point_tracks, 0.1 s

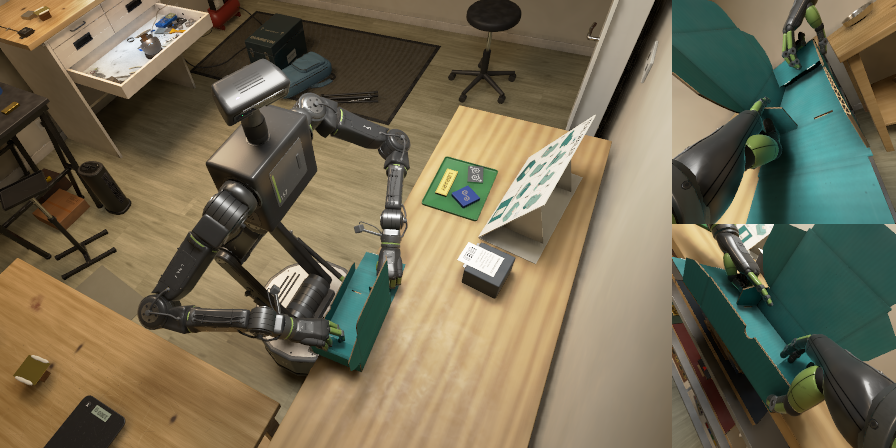R -31 326 1313, 29 57 77, 96 -21 -21, 63, tips 16 12 125, 24 90 126, 6 90 125, -10 40 65, -21 39 60. L 148 207 1445, 4 84 54, 16 -54 83, 0, tips 22 -87 79, 28 -148 90, 6 -40 64, -10 -38 58, -22 -38 54. Base. Camera 2138, -11 -60 -79
0: (309.8, 320.5, 1.221)
1: (310.2, 340.1, 1.321)
2: (337.9, 335.6, 1.304)
3: (0.016, 0.012, 0.125)
4: (0.024, 0.090, 0.126)
5: (0.006, 0.090, 0.125)
6: (-0.010, 0.040, 0.065)
7: (-0.021, 0.039, 0.060)
10: (383.3, 258.7, 1.380)
11: (382.7, 287.2, 1.453)
12: (382.2, 291.5, 1.437)
13: (0.022, -0.087, 0.079)
14: (0.028, -0.148, 0.090)
15: (0.006, -0.040, 0.064)
16: (-0.010, -0.038, 0.058)
17: (-0.022, -0.038, 0.054)
base: (0.000, 0.000, 0.000)

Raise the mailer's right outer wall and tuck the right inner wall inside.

0: (310.7, 322.0, 1.226)
1: (311.4, 341.3, 1.326)
2: (337.9, 337.1, 1.309)
3: (0.015, 0.014, 0.125)
4: (0.023, 0.090, 0.126)
5: (0.005, 0.088, 0.126)
6: (-0.010, 0.041, 0.065)
7: (-0.021, 0.039, 0.059)
10: (383.4, 261.6, 1.391)
11: (383.0, 288.3, 1.469)
12: (382.6, 292.7, 1.453)
13: (0.022, -0.087, 0.078)
14: (0.027, -0.141, 0.100)
